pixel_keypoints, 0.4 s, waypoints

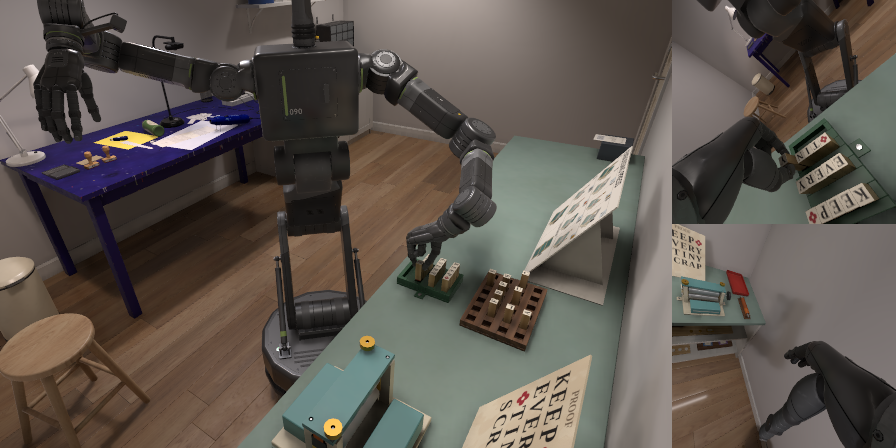R -491 -194 816, 4 85 52, 13 51 -85, 96, tips 15 -12 123, 21 106 124, 4 106 125, -13 107 122, -28 104 102. L 215 101 1059, -5 89 44, 83 29 -48, 3, tips 15 -35 124, 16 -61 125, 7 -45 62, -10 -42 56, -22 -42 51. Base. Camera 722, -3 -85 -52

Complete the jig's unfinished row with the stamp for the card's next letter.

R228255500 L590500507586564508581560505t501488496i502512496m500500500r500500500l500500500 B500500500
